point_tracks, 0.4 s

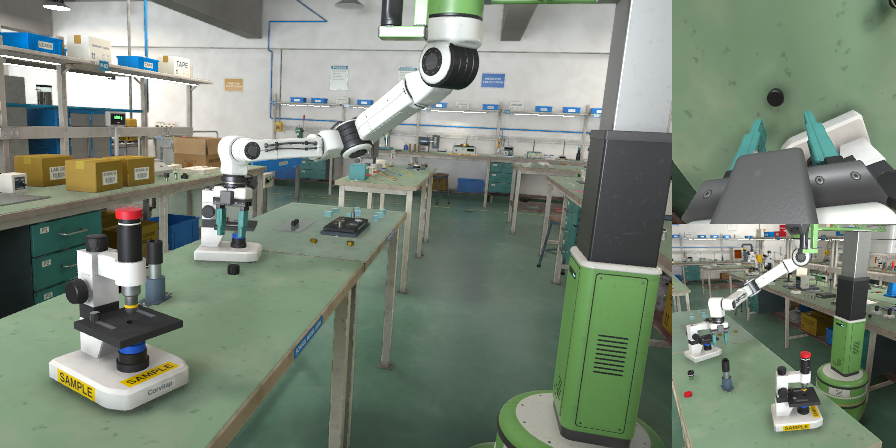R -286 21 1476, -7 99 11, -96 -9 26, 52. Base. Camera 422, 5 -98 -19
0: (232.4, 187.1, 1.462)
1: (242.5, 232.1, 1.467)
2: (218.6, 229.6, 1.485)
base: (0.000, 0.000, 0.000)

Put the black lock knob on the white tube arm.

0: (233.0, 205.6, 1.447)
1: (245.4, 249.8, 1.468)
2: (219.0, 248.5, 1.468)
